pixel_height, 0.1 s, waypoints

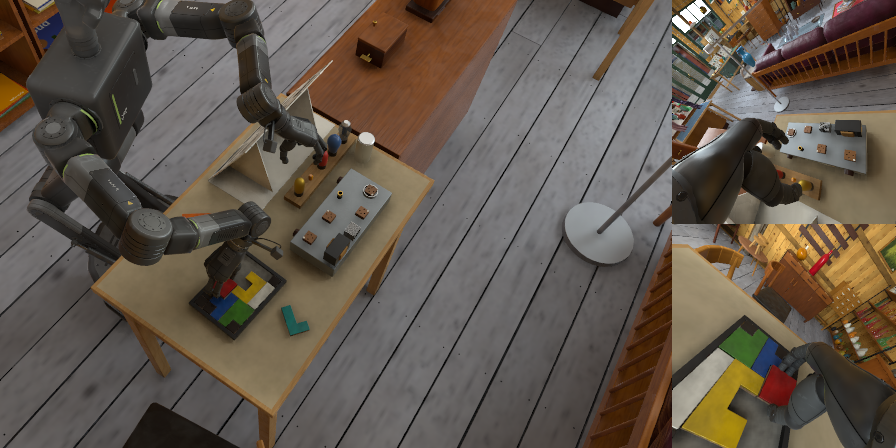R -153 1466 647, -13 99 -6, -60 -12 -79, 50, tips 15 13 124, 24 78 125, 6 78 125, -10 42 56, -22 42 51. L 35 1183 873, 0 100 0, -99 0 -14, 61, tips 15 -9 124, 24 -85 125, 6 -85 126, -10 -41 66, -21 -39 59. Base. Camera 1495, 9 86 50, 99 -10 0

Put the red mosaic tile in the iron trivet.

R222283029500500499485t500503500i499498500m500498500r500500501l501499501 L300158312500500500501t500500500i500500500m500500500r500500499l501500499 B500500501
